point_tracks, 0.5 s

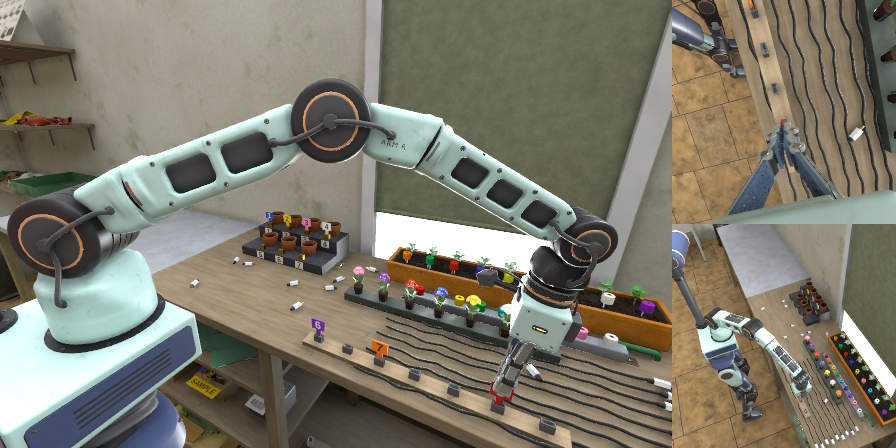R 285 267 536, -12 90 41, 49 -31 82, 2. Base. Camera 516, -1 -94 -35
0: (529.5, 326.4, 0.486)
1: (503.0, 385.7, 0.527)
2: (503.7, 376.5, 0.544)
base: (0.000, 0.000, 0.000)

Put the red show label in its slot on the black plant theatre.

0: (531.2, 319.6, 0.482)
1: (504.4, 379.6, 0.523)
2: (505.0, 371.2, 0.539)
